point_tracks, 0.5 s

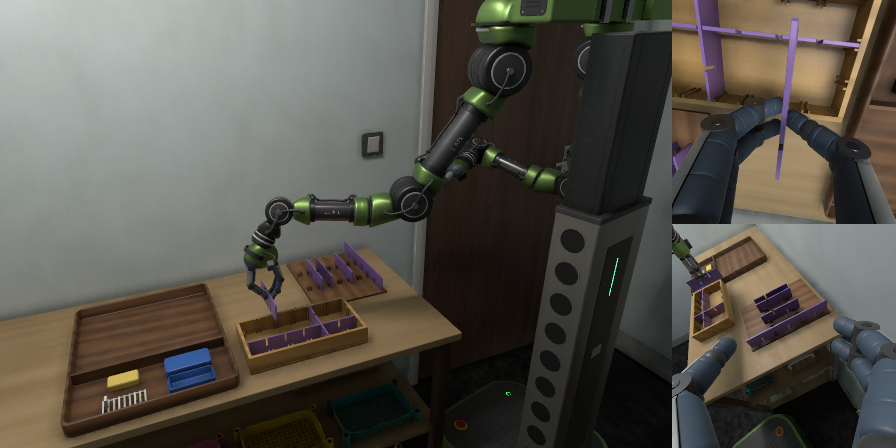R 315 -132 1621, -86 51 7, -4 -20 98, 90, tips 0 -54 145, 12 53 147, -12 53 147. L -185 189 1283, 12 92 36, -91 24 -32, 0, tips 0 9 144, 12 -7 146, -12 -7 146. Base. Camera 1592, -2 -92 -39
0: (456.7, 166.5, 1.613)
1: (430.1, 186.6, 1.568)
2: (422.8, 182.8, 1.675)
3: (0.000, -0.054, 0.145)
4: (0.012, 0.053, 0.147)
5: (-0.012, 0.053, 0.147)
10: (259.4, 252.7, 1.239)
11: (263.6, 293.4, 1.280)
12: (270.7, 291.2, 1.286)
13: (0.000, 0.009, 0.144)
14: (0.012, -0.007, 0.146)
15: (-0.012, -0.007, 0.146)
base: (0.000, 0.000, 0.000)

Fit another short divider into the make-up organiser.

0: (456.8, 166.5, 1.613)
1: (430.2, 186.6, 1.567)
2: (422.8, 182.8, 1.675)
10: (251.9, 271.9, 1.203)
11: (256.6, 313.4, 1.242)
12: (263.9, 311.1, 1.249)
13: (0.000, -0.009, 0.136)
14: (0.012, 0.008, 0.139)
15: (-0.012, 0.006, 0.139)
